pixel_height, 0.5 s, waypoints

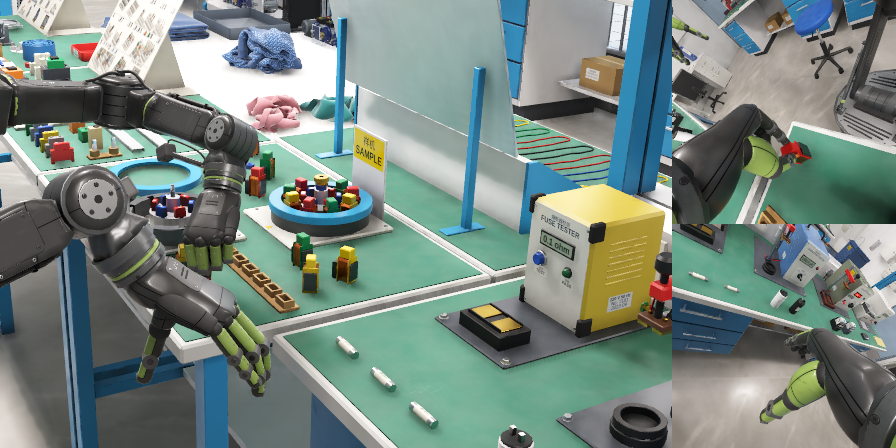R -122 542 902, 0 100 1, 100 0 3, 96, tips 15 -12 123, 21 106 124, 4 106 125, -13 107 122, -28 104 102. L -182 664 1382, 1 100 0, 21 0 98, 5, tips 15 -32 124, 16 -58 126, 6 -45 62, -10 -42 57, -22 -41 51. Base. Camera 733, 1 38 93, 100 -3 0

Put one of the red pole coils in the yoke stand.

R200372192 L202221128500489500496t502487496i502512496m500500500r500499499l500500500
